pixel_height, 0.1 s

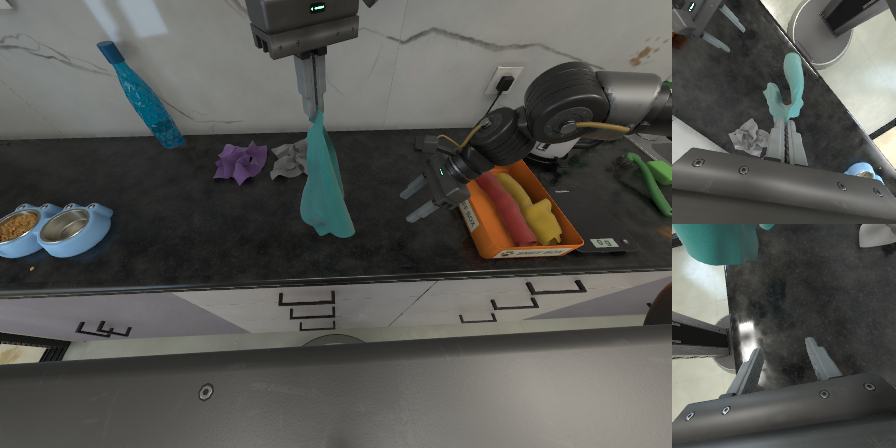R 172 412 329, -52 85 -2, -5 -1 100, 59. L -32 171 319, 0 100 0, -81 0 -58, 2. Base. Head -3 56. Camera 521, 0 83 56, 100 0 0

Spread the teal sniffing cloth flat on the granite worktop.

R405205110499500509500 L312105349500518500498 B500500500
